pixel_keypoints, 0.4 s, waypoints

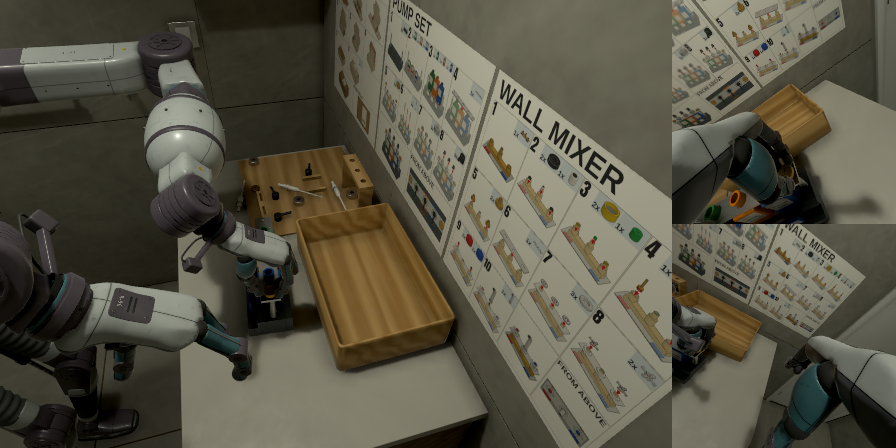R -196 177 533, -2 72 69, 99 -7 9, 119, tips 21 -14 152, 30 130 154, 6 130 154. L -137 128 852, -4 72 69, -97 15 -20, 18, tips 21 -40 154, 34 -78 155, 9 -77 155. Camera 1711, 2 -72 -69

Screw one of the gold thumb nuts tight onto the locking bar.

R320625501290715500402700500t500500500i500500500m500500500 L428530500428589508437595490t501486496i499506498m500506497
